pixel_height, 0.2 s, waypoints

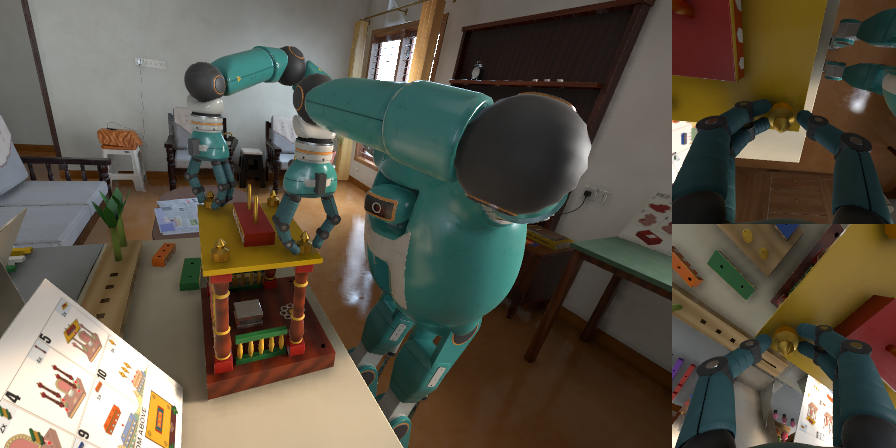R -251 244 653, 0 100 0, 93 0 -38, 28, tips 0 -23 145, 12 22 147, -12 23 147. L -25 246 495, 0 100 0, 89 0 46, 28, tips 0 23 145, 12 -22 146, -12 -23 147. Base. Camera 539, 5 38 92, 99 -12 0

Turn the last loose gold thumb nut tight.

R208198293500443500502t500499500i500501500m500500500 L305241293500441500502t500502500i500500500m500500500
